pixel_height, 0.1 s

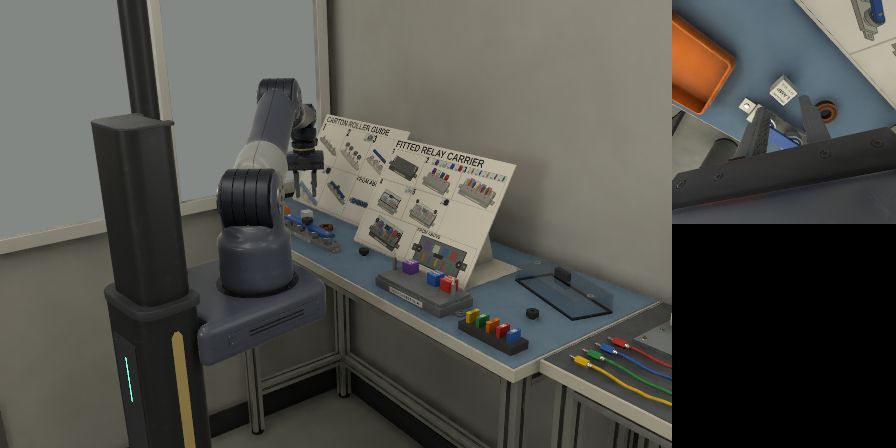R -105 543 1892, 0 100 -1, 100 0 2, 36. Base. Camera 636, -1 32 95, 100 3 0

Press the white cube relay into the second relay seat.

R305195084500462501500 B500500500
